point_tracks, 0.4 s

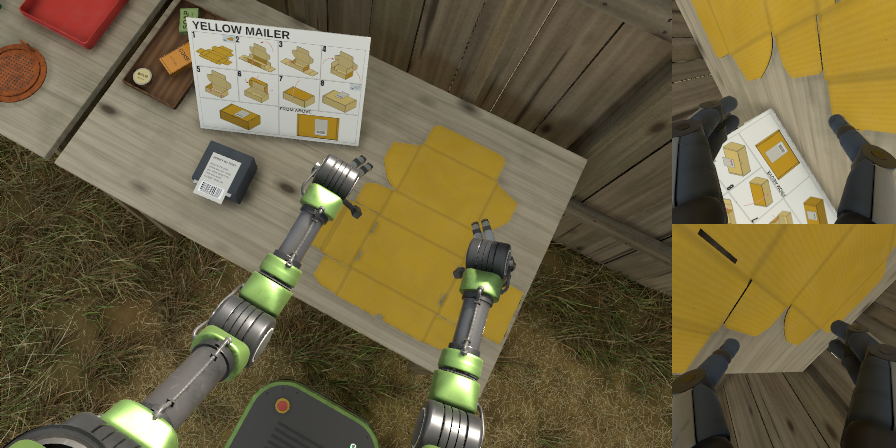R 358 54 1285, 16 -34 93, -36 -89 -27, 101, tips 0 -60 145, 12 58 147, -12 58 147. L 30 -104 1301, 34 -26 91, -66 62 42, 101, tips 0 60 146, 12 -58 147, -12 -58 147. Base. Camera 2179, 0 -27 -96
0: (492.2, 267.1, 1.174)
1: (494.2, 268.2, 1.301)
2: (479.5, 223.1, 1.269)
3: (0.000, -0.060, 0.145)
4: (0.012, 0.058, 0.147)
5: (-0.012, 0.058, 0.147)
10: (330.1, 189.6, 1.193)
11: (331.0, 195.9, 1.327)
12: (364.8, 162.5, 1.276)
13: (0.000, 0.060, 0.146)
14: (0.012, -0.058, 0.147)
15: (-0.012, -0.058, 0.147)
base: (0.000, 0.000, 0.000)

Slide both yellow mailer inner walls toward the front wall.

0: (505.2, 292.1, 1.197)
1: (515.3, 273.4, 1.308)
2: (485.0, 248.5, 1.287)
3: (0.000, -0.051, 0.145)
4: (0.012, 0.049, 0.147)
5: (-0.012, 0.049, 0.147)
10: (329.0, 197.2, 1.233)
11: (336.3, 186.1, 1.355)
12: (367.8, 181.3, 1.310)
13: (0.000, 0.042, 0.146)
14: (0.012, -0.041, 0.147)
15: (-0.012, -0.041, 0.147)
